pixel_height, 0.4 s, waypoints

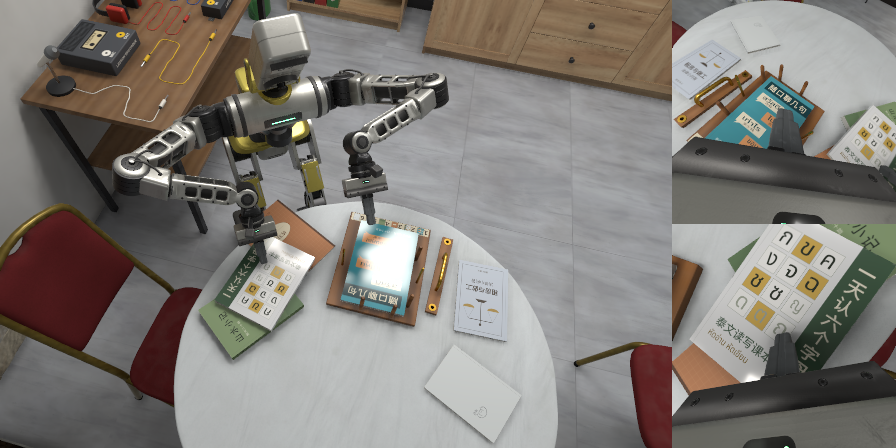R -163 1219 608, 18 85 -50, -94 0 -34, 0. L 138 1058 650, 21 64 -74, -97 4 -24, 0. Base. Camera 1269, 3 86 51, 100 -4 0

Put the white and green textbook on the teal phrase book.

R258251074507510500500 L348232204524524502500
